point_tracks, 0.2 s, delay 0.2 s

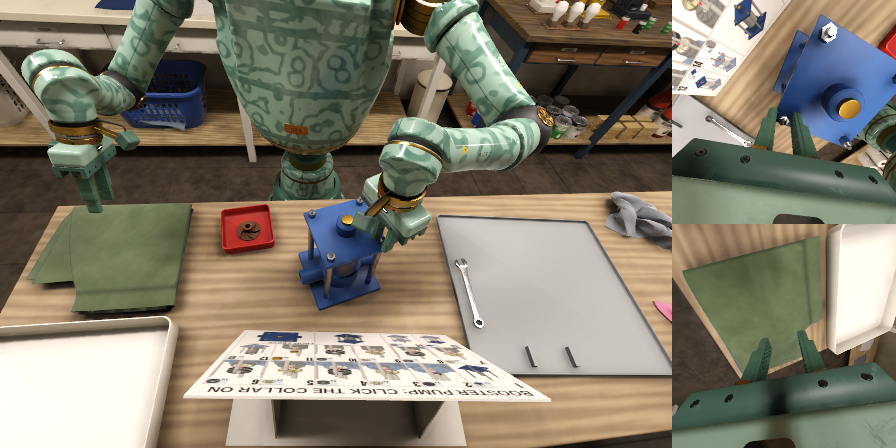R -451 -46 595, -15 82 56, 14 57 -81, 38. L 85 29 570, -8 58 81, -54 -71 46, 21. Base. Camera 660, 8 -59 -81
0: (80.1, 138.0, 0.528)
1: (106.5, 191.3, 0.618)
2: (92.2, 206.9, 0.571)
10: (397.0, 196.0, 0.473)
11: (374.9, 230.6, 0.579)
12: (388.4, 247.0, 0.560)
base: (0.000, 0.000, 0.000)

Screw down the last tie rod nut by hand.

0: (80.2, 138.0, 0.528)
1: (106.6, 191.3, 0.618)
2: (92.3, 206.8, 0.571)
10: (397.4, 195.8, 0.472)
11: (370.5, 236.8, 0.570)
12: (392.6, 240.0, 0.569)
